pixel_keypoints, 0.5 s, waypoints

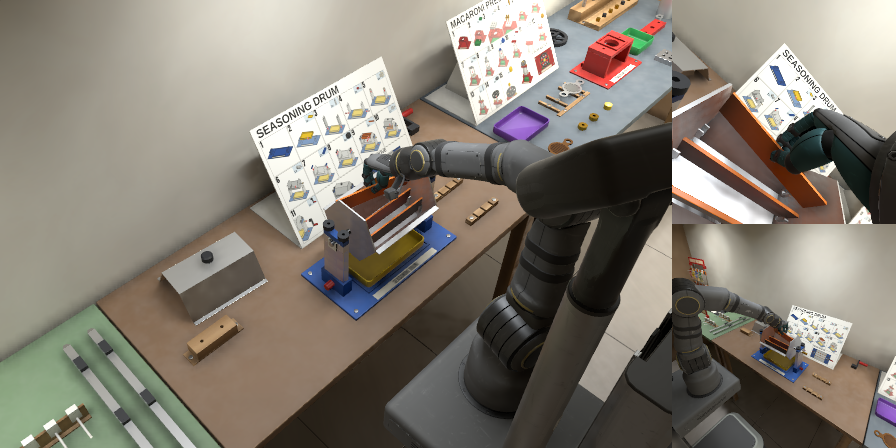R 78 -78 1349, -11 58 81, -61 -68 40, 0, tips 14 34 103, 19 45 105, 5 43 105. Base. Camera 1116, -1 -69 -72

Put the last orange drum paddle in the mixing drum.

R544402516538460515532452515t503526486i497484491m499487491 B500500500
